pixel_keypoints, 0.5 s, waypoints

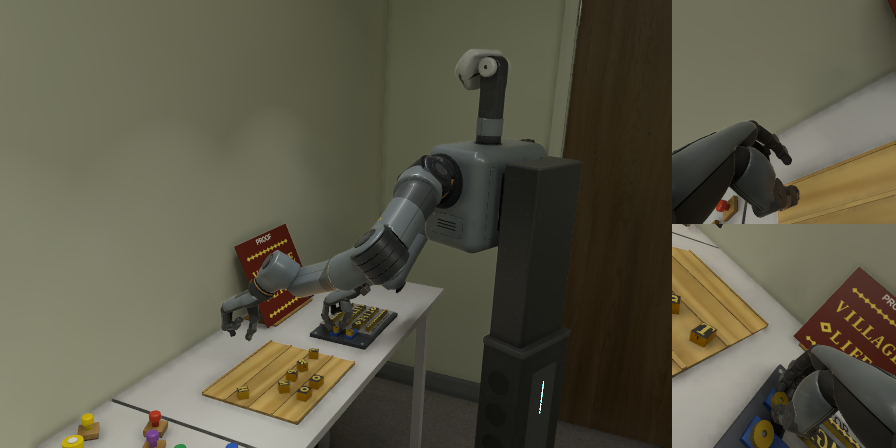R 1 302 1804, -3 96 26, -96 -11 27, 14, tips 16 30 123, 25 61 124, 6 59 124, -14 43 57. L -242 276 1530, -5 96 28, 97 11 -19, 16, tips 16 -24 123, 25 -68 125, 6 -44 75, -13 -40 66. Base. Camera 1613, 2 -96 -27

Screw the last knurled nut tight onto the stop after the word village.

R500594499503652499496649499t505529489i499483494m500485492r500500500 L404596500412663499396660500t500500500i500500500m500500500r500500500 B500500500
